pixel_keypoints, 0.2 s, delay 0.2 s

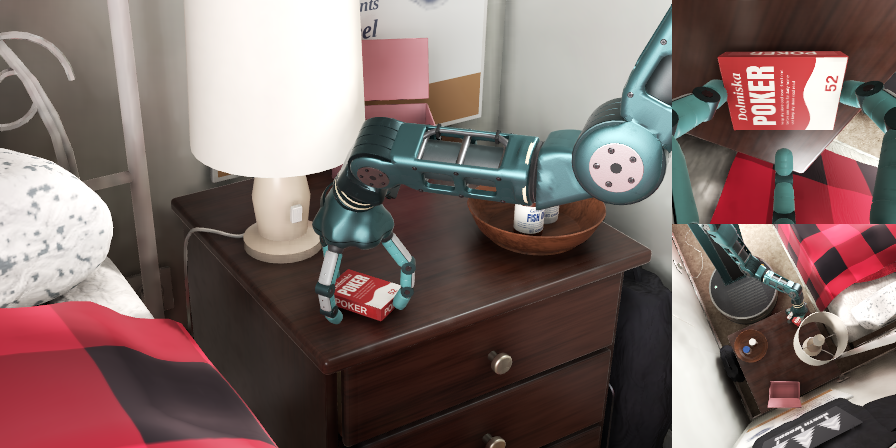R 23 94 1306, 1 88 47, 45 42 -79, 89, tips 0 -59 153, 50 29 152, -37 21 152. Camera 1248, -2 -88 -47

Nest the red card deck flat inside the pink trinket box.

R551419491541515492552574496t500511500i487493499m500500500
